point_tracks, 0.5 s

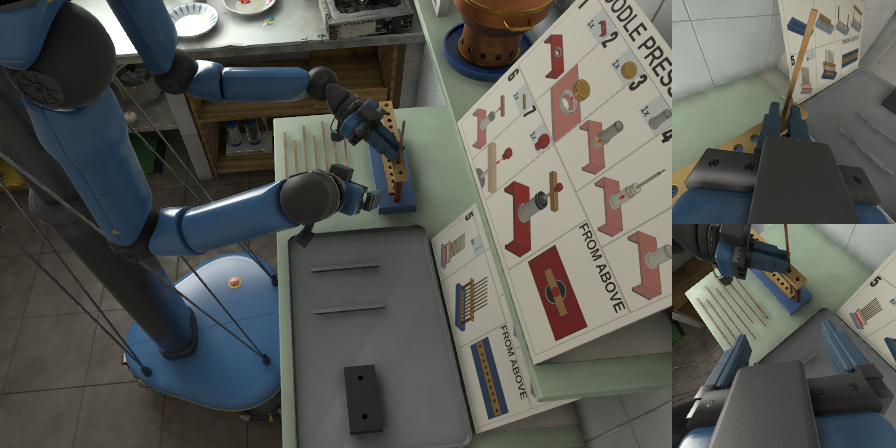R 31 -67 938, 34 -14 93, 89 36 -27, 94. L 129 -158 1094, 73 68 -7, -64 64 -42, 14. Base. Camera 978, -2 -56 -83
0: (329.1, 192.1, 0.827)
1: (324.5, 177.1, 0.954)
2: (379.0, 197.6, 0.923)
10: (354.0, 114.2, 1.102)
11: (389.3, 155.3, 1.087)
12: (398.4, 146.4, 1.101)
base: (0.000, 0.000, 0.000)

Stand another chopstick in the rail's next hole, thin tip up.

0: (329.0, 192.1, 0.826)
1: (324.5, 177.0, 0.954)
2: (379.0, 197.6, 0.923)
10: (345.6, 108.8, 1.106)
11: (380.5, 150.1, 1.093)
12: (390.2, 140.5, 1.109)
